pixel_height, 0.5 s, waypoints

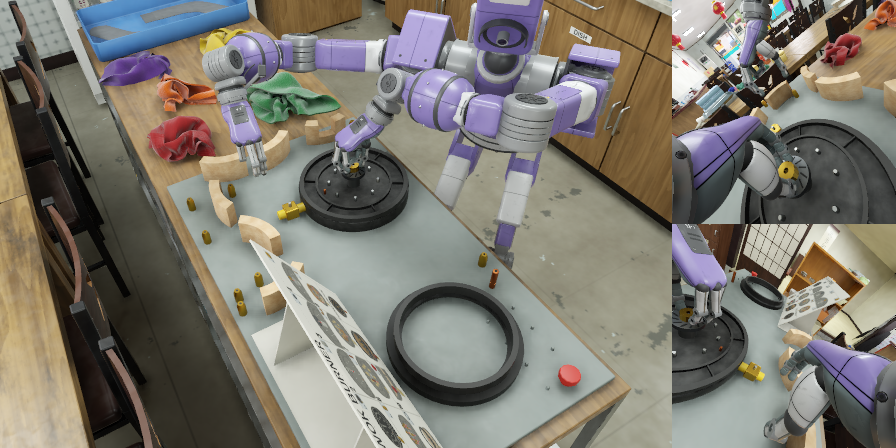R -223 824 991, 0 100 0, 33 0 -94, 68, tips 15 5 124, 24 88 126, 6 88 125, -10 40 66. L 2 862 1008, 1 100 1, 94 -1 33, 22, tips 14 -27 125, 24 -64 126, 6 -64 126, -10 -41 66. Base. Camera 967, -3 73 69, 100 4 0

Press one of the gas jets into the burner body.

R254158144500499499501t500501500i501500500m500500500r500500499 L352163105500492500481t504466486i497515494m499514493r500500495 B500500500
